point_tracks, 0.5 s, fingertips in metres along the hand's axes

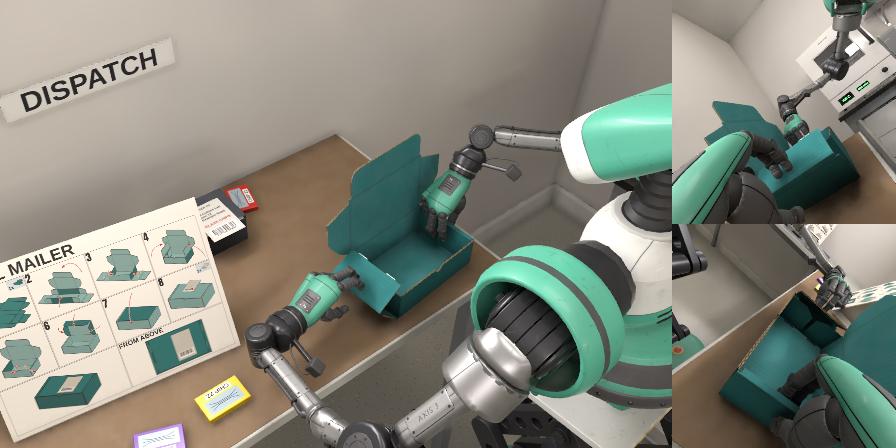R 231 19 1568, -1 73 69, -71 48 -51, 3, tips 14 35 123, 23 53 125, 5 53 125, -11 43 56, -22 42 51. L 27 141 1416, 52 6 85, -43 88 20, 40, tips 15 -19 125, 24 -74 125, 6 -74 125, -10 -40 66, -21 -39 59. Base. Camera 1137, 1 -72 -69
0: (449.2, 189.5, 1.486)
1: (446.0, 229.2, 1.574)
2: (439.1, 234.4, 1.562)
3 thumb: (0.014, 0.035, 0.123)
4 index: (0.023, 0.053, 0.125)
5 middle: (0.005, 0.053, 0.125)
6 ring: (-0.011, 0.043, 0.056)
7 little: (-0.022, 0.042, 0.051)
10: (315.3, 297.2, 1.314)
11: (342.1, 308.9, 1.422)
12: (355.6, 282.5, 1.410)
13 thumb: (0.015, -0.019, 0.125)
14 index: (0.024, -0.074, 0.125)
15 middle: (0.006, -0.074, 0.125)
16 ring: (-0.010, -0.040, 0.066)
17 little: (-0.021, -0.039, 0.059)
base: (0.000, 0.000, 0.000)

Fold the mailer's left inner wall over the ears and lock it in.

0: (448.9, 189.7, 1.487)
1: (445.3, 229.8, 1.575)
2: (439.3, 234.3, 1.564)
3 thumb: (0.020, 0.075, 0.101)
4 index: (0.018, 0.031, 0.113)
5 middle: (0.005, 0.037, 0.116)
6 ring: (-0.011, 0.044, 0.055)
7 little: (-0.021, 0.041, 0.051)
10: (338.1, 269.0, 1.324)
11: (356.0, 292.5, 1.430)
12: (372.2, 266.5, 1.428)
16 ring: (-0.010, -0.040, 0.065)
17 little: (-0.021, -0.039, 0.060)
